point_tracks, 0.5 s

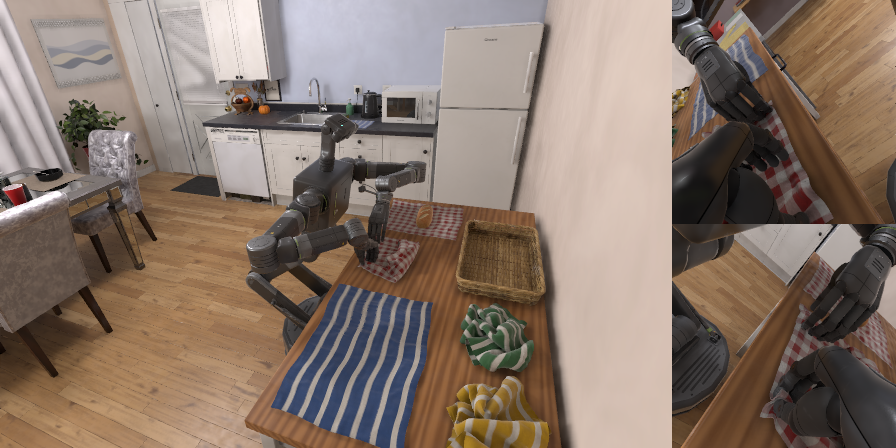R 101 147 1391, 6 88 48, 39 -46 80, 0, tips 15 49 122, 22 62 125, 4 59 125, -12 57 122, -28 60 110. L 164 51 1525, 6 89 45, 39 -44 81, 60, tips 15 -10 124, 21 -84 125, 4 -84 125, -13 -87 121, -28 -87 109. Base. Camera 1674, -6 -88 -48
0: (360.8, 234.5, 1.334)
1: (360.8, 263.2, 1.383)
2: (362.5, 260.3, 1.399)
3: (0.015, 0.049, 0.122)
4: (0.022, 0.062, 0.125)
5: (0.004, 0.059, 0.125)
6: (-0.012, 0.057, 0.122)
7: (-0.028, 0.060, 0.110)
10: (374.1, 209.1, 1.471)
11: (377.2, 230.9, 1.557)
12: (371.3, 239.7, 1.493)
13: (0.015, -0.010, 0.124)
14: (0.021, -0.084, 0.125)
15: (0.004, -0.084, 0.125)
16: (-0.013, -0.087, 0.121)
17: (-0.028, -0.087, 0.109)
base: (0.000, 0.000, 0.000)

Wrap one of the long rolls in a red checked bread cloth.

0: (360.8, 235.8, 1.336)
1: (360.7, 264.5, 1.384)
2: (362.4, 261.7, 1.400)
3: (0.017, 0.061, 0.117)
4: (0.021, 0.055, 0.123)
5: (0.004, 0.057, 0.124)
6: (-0.012, 0.058, 0.122)
10: (374.0, 210.1, 1.471)
11: (376.9, 232.1, 1.555)
12: (371.5, 240.3, 1.496)
13: (0.015, -0.011, 0.124)
14: (0.021, -0.082, 0.125)
15: (0.004, -0.082, 0.126)
16: (-0.013, -0.083, 0.121)
17: (-0.028, -0.085, 0.109)
